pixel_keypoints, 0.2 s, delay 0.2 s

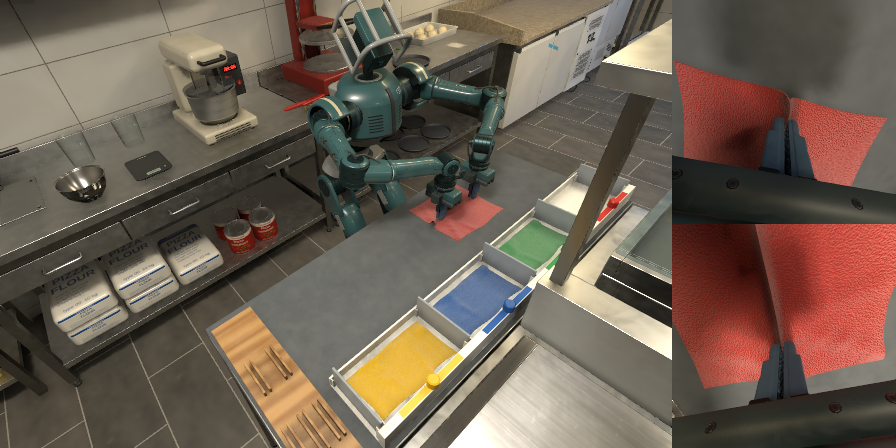R 362 -29 1287, 8 75 65, 64 46 -62, 2. L 498 -107 1358, 8 75 65, 63 47 -62, 2. Base. Camera 876, -9 -75 -65

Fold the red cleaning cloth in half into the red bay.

R607429479600470483607476477 L641399480640445479632439484 B500500500
